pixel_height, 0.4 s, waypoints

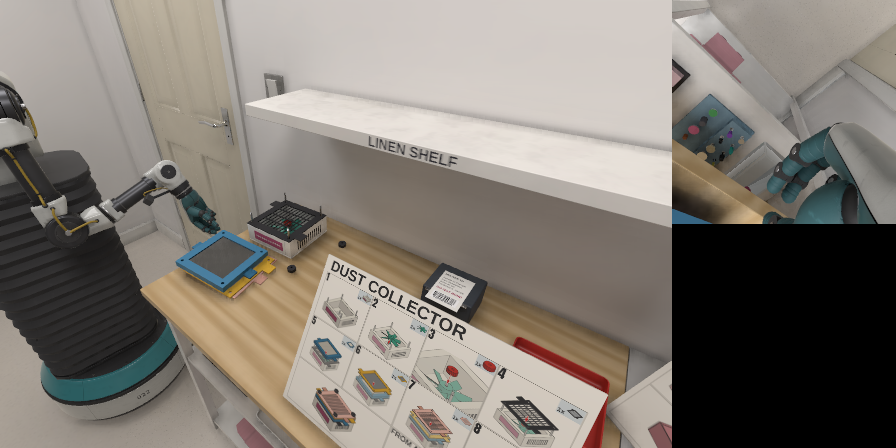R -407 614 916, 84 41 -36, -28 89 35, 14, tips 15 32 124, 24 61 126, 6 61 126, -10 40 66, -21 39 59. Base. Camera 647, -1 55 83, 100 1 0

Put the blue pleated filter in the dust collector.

R210213082500500500501t500501500i500500500m500500500r500500500l500500500 B500500500
